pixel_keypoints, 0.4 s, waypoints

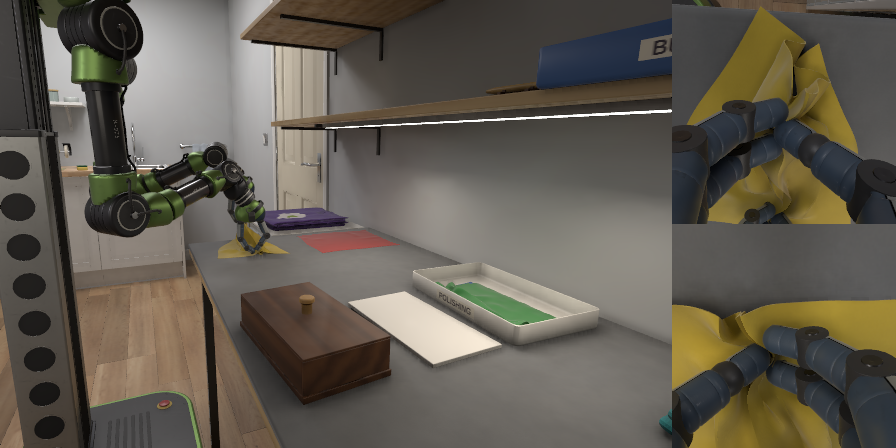R -261 77 1276, -2 98 19, -94 5 -34, 0, tips 0 -17 143, 12 -3 144, -12 -4 145. L -313 -10 1401, 3 98 21, 92 -11 38, 0, tips 0 3 144, 12 -6 146, -12 -7 145. Base. Camera 1147, 1 -98 -20

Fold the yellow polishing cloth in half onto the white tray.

R414479500t500518492i500488493m500486491 L404441500t500478486i500519491m500516492 B500500500
